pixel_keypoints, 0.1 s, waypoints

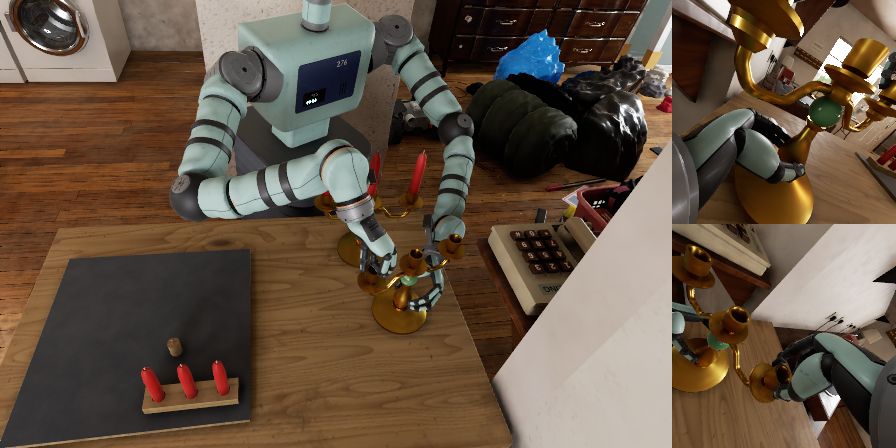R 69 83 773, -7 74 67, 67 53 -52, 9, tips 2 24 105, 22 54 106, 5 38 58. L 150 152 907, -86 47 -19, -48 -65 59, 31, tips 13 -15 105, 18 -58 105, 4 -60 105. Base. Camera 790, 7 -70 -71

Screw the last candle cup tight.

R547494500533562496541572502t514506498i492495498m500500499 L615564501564596497574615506t496481495i500510497m501509497
